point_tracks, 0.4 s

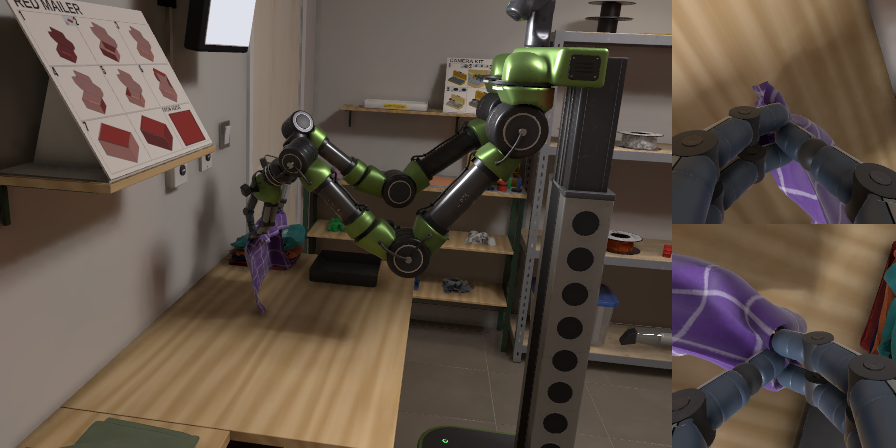R -166 -48 1747, -32 90 30, -19 -37 91, 0, tips 0 -8 145, 12 2 146, -12 2 146. L -204 18 1535, -30 91 29, -71 -41 57, 0, tips 0 3 144, 12 -6 148, -12 0 144. Base. Camera 678, 4 -96 -27
0: (288.7, 166.8, 1.711)
1: (276.6, 207.3, 1.738)
2: (275.9, 204.9, 1.756)
3: (0.000, -0.008, 0.145)
4: (0.012, 0.002, 0.146)
5: (-0.012, 0.002, 0.146)
10: (265.9, 185.6, 1.500)
11: (250.6, 228.7, 1.541)
12: (255.7, 232.1, 1.529)
13: (0.000, 0.003, 0.144)
14: (0.012, -0.006, 0.148)
15: (-0.012, 0.000, 0.144)
base: (0.000, 0.000, 0.000)

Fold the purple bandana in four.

0: (290.5, 178.2, 1.696)
1: (278.1, 219.0, 1.722)
2: (278.5, 216.7, 1.741)
3: (0.000, 0.013, 0.133)
4: (0.012, -0.013, 0.138)
5: (-0.012, -0.014, 0.138)
10: (267.6, 194.1, 1.481)
11: (252.3, 237.6, 1.521)
12: (257.5, 241.0, 1.510)
13: (0.000, -0.017, 0.132)
14: (0.012, 0.015, 0.137)
15: (-0.012, 0.013, 0.137)
